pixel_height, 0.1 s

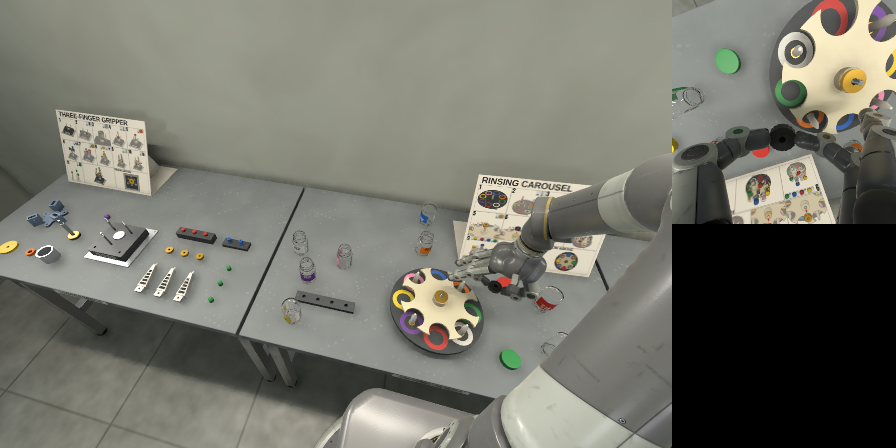R 422 699 396, -2 100 3, -84 -3 54, 28, tips 0 -29 158, 30 104 172, 0 23 159, -30 100 174. Base. Camera 855, 0 75 67, 100 0 0

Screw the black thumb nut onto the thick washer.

R471286155500471501485t500505498i500495502m500493497r500499500 B500500500
